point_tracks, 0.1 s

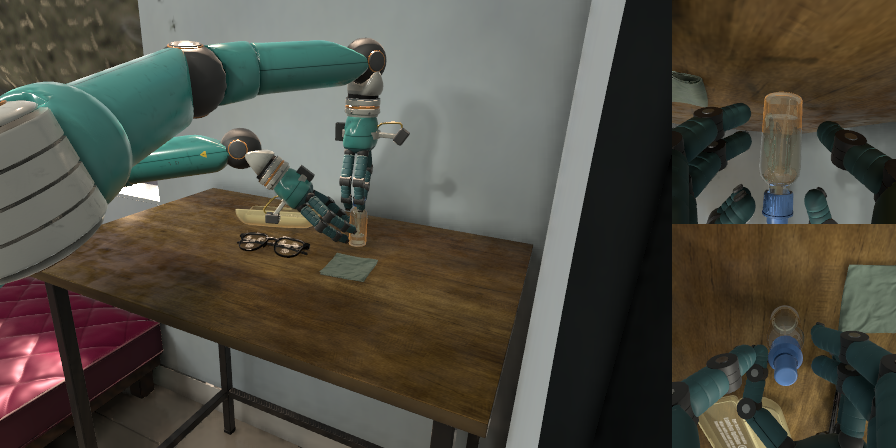R 41 -48 830, -2 94 33, -30 31 -90, 41, tips 0 -29 146, 12 28 147, -12 28 147. L 17 3 849, 79 59 17, 4 -33 94, 48, tips 0 33 146, 12 -32 147, -12 -32 147. Camera 323, 3 -94 -34
0: (360.6, 130.1, 0.790)
1: (361.9, 192.6, 0.858)
2: (353.4, 201.3, 0.803)
3: (0.000, -0.029, 0.146)
4: (0.012, 0.028, 0.147)
5: (-0.012, 0.028, 0.147)
10: (292.0, 186.1, 0.829)
11: (344.6, 219.0, 0.881)
12: (343.7, 231.0, 0.818)
13: (0.000, 0.033, 0.146)
14: (0.012, -0.032, 0.147)
15: (-0.012, -0.032, 0.147)

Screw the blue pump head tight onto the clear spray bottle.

0: (360.6, 130.2, 0.790)
1: (361.9, 192.6, 0.858)
2: (353.4, 201.4, 0.803)
3: (0.000, -0.030, 0.146)
4: (0.012, 0.029, 0.147)
10: (300.7, 187.6, 0.830)
11: (352.8, 220.2, 0.882)
12: (352.7, 232.4, 0.818)
